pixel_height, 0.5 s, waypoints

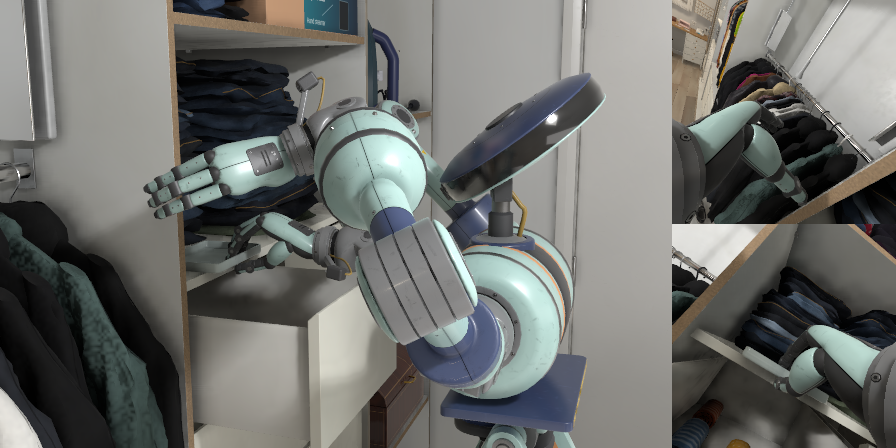R -162 284 1239, -79 56 24, -53 -83 19, 7, tips 15 34 125, 22 55 125, 4 57 126, -13 54 121. L -189 130 994, -77 41 49, 54 -1 84, 96, tips 15 12 123, 21 -106 124, 4 -106 125, -13 -107 122. Camera 291, 0 18 98, 100 1 0

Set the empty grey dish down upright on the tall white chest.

R243260006500500500521t500490499i499516498m500513499r500515499 L187184161500500500500
